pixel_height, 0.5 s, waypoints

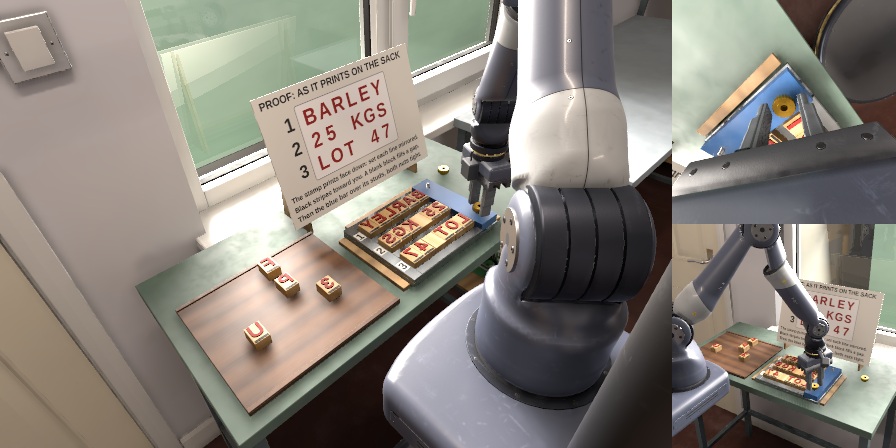R 256 564 736, 0 100 0, 25 1 -97, 35. Base. Camera 621, -5 63 78, 100 8 0

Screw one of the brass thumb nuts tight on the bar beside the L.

R478203056500374499500 B500500500
